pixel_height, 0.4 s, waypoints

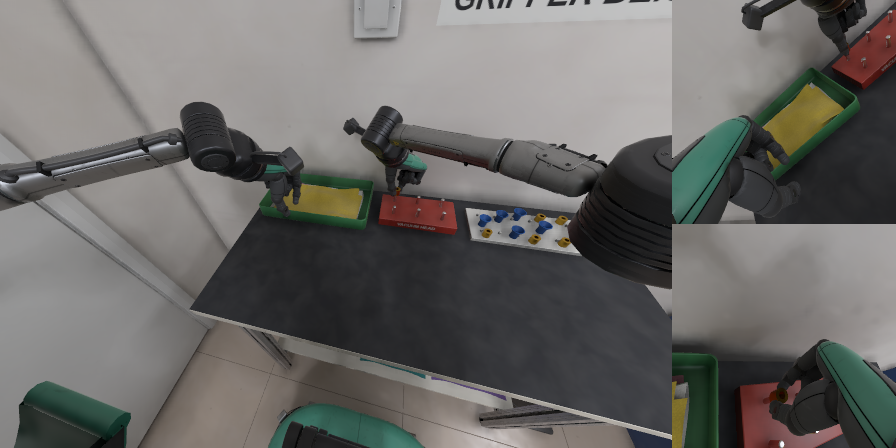R 143 379 473, 0 100 -1, 76 0 65, 4, tips 15 34 124, 15 60 125, 7 45 62, -10 43 56, -22 42 51. L -112 317 358, 0 100 0, -36 0 -93, 12, tips 15 -27 124, 15 -66 126, 6 -43 74, -10 -40 66, -21 -39 60. Base. Head 14 35. Camera 446, -4 73 68, 100 5 0

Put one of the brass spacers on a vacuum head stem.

R396191060500500500496t501516495i503483494m500500500r500500500l500500500 L290204129500500500501t500500500i500500499m500500500r500500499l500500500 B500500500
